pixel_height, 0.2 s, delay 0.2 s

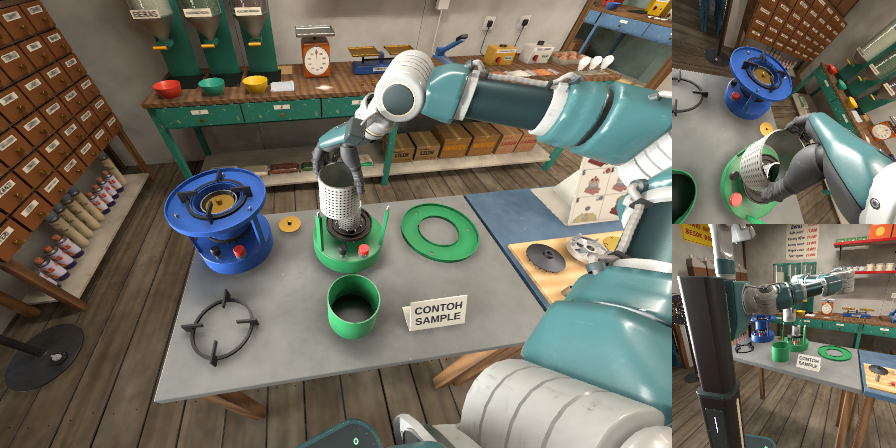R 4 333 424, 2 100 0, -83 2 56, 85, tips 15 -7 124, 21 93 125, 4 94 125, -13 89 122, -26 85 110. Base. Head -23 48. Camera 643, 0 74 67, 100 0 0

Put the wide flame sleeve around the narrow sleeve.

R349182250501511499485t499520503i500487500m500490499r500499500l499503499 B500500500
